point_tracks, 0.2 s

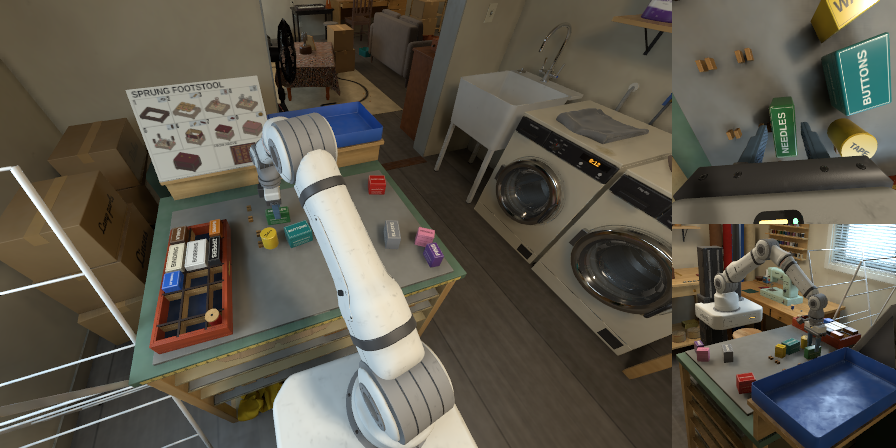R -207 -49 930, 0 68 74, 20 72 -66, 47. Base. Camera 715, 0 -68 -73
0: (270.1, 182.0, 0.842)
1: (275.7, 202.6, 0.952)
2: (276.7, 215.7, 0.908)
base: (0.000, 0.000, 0.000)

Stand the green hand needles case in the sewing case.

0: (270.0, 182.0, 0.842)
1: (275.8, 204.2, 0.946)
2: (276.5, 213.9, 0.913)
